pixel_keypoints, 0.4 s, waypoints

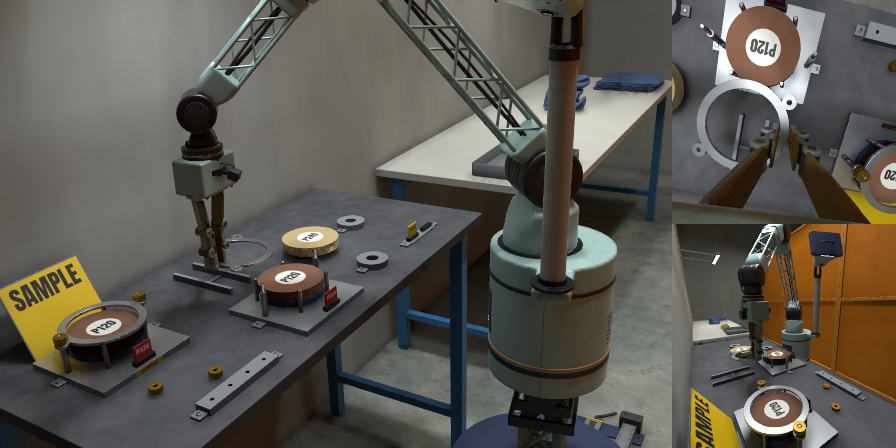R -275 75 1648, 5 93 37, -48 34 -81, 18. Base. Camera 1619, -6 -93 -36

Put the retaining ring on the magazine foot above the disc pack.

R400465474410539468402542480 B500500500
